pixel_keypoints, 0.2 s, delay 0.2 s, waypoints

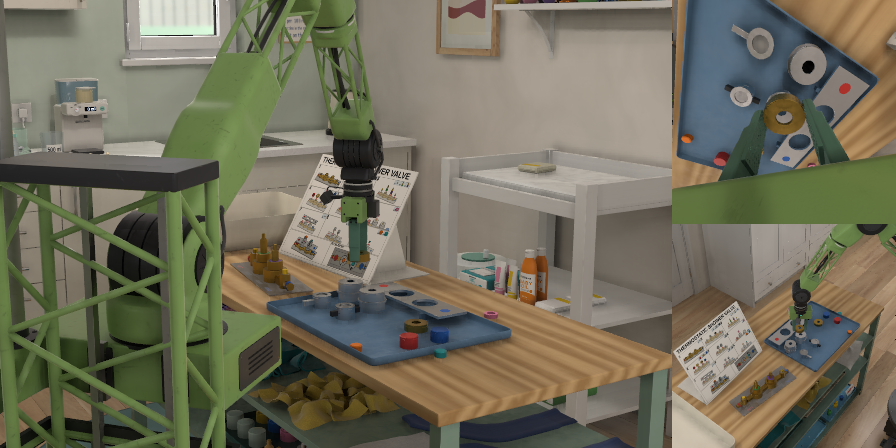R 49 73 2180, 1 98 20, 29 -19 94, 47. Base. Camera 628, 0 -98 -20

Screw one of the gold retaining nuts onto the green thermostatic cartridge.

R491448539492529541490521537 B500500500
